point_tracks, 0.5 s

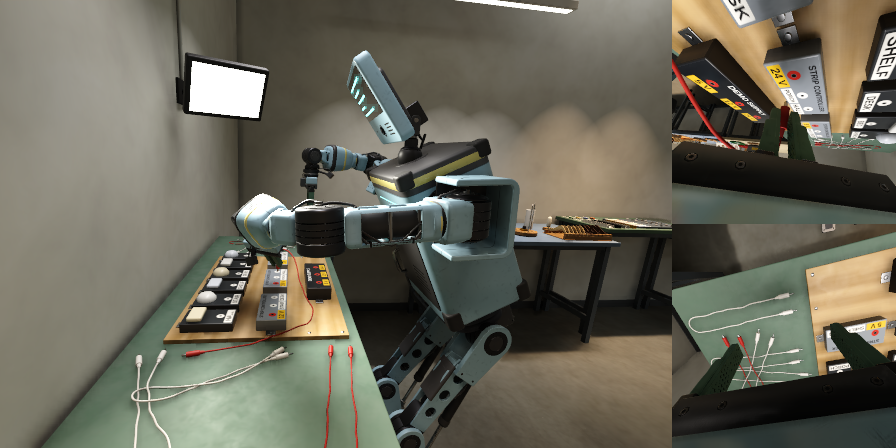R -114 -87 1444, -5 98 21, 14 21 -97, 110. L -185 119 1024, 22 64 74, -92 -13 38, 11. Base. Camera 443, 5 -98 -21
0: (310.0, 175.8, 1.418)
1: (308.1, 201.0, 1.506)
2: (310.1, 205.7, 1.381)
10: (260.8, 237.9, 0.935)
11: (271.3, 260.5, 1.030)
12: (279.7, 262.2, 1.018)
base: (0.000, 0.000, 0.000)

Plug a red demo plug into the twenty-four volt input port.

0: (310.0, 175.8, 1.419)
1: (308.2, 201.1, 1.507)
2: (310.1, 205.7, 1.381)
10: (261.3, 245.3, 0.943)
11: (273.0, 267.1, 1.036)
12: (278.4, 268.2, 1.028)
